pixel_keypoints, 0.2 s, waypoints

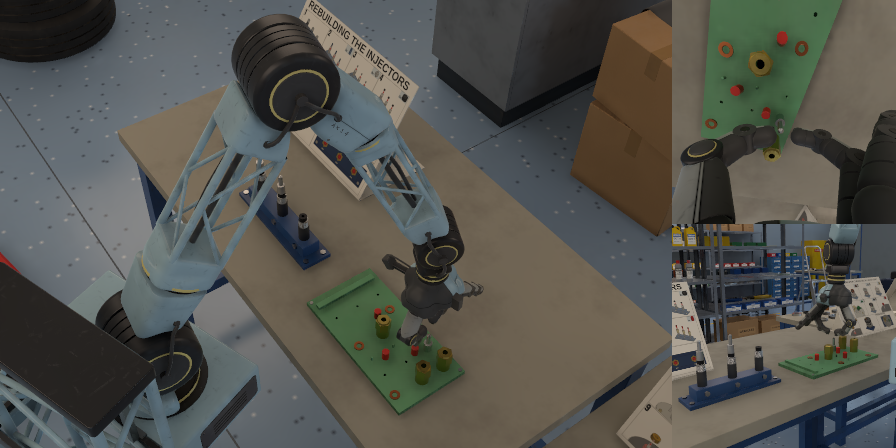R 174 196 1653, 3 63 78, 64 -61 47, 16, tips 0 -21 157, 30 122 159, 0 19 160, -30 125 157. Camera 1434, 0 -67 -74

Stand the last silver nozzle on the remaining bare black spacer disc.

R596603499586666498599644499t500500500i500503497m500500500r500500501
